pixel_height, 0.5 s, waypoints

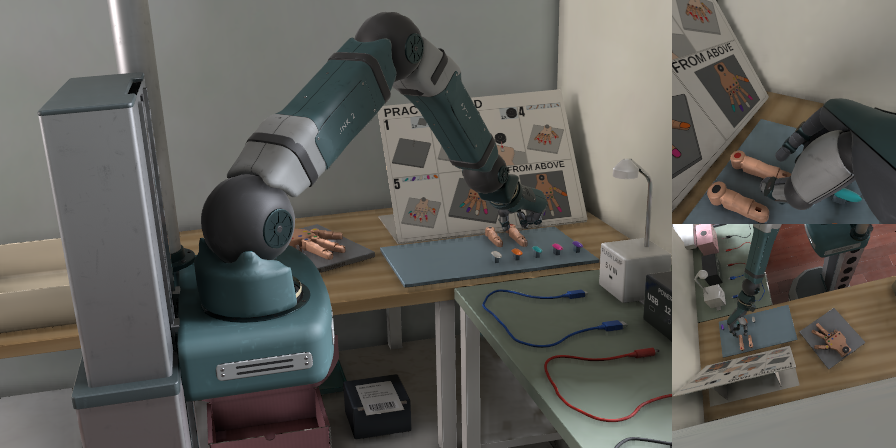R 326 538 1510, -10 79 60, 99 0 17, 12, tips 15 27 124, 15 66 125, 6 43 74. Base. Camera 591, -2 32 95, 100 6 0

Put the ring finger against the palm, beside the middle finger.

R520233027501501500501t500500500i500500500m500500500 B500500500
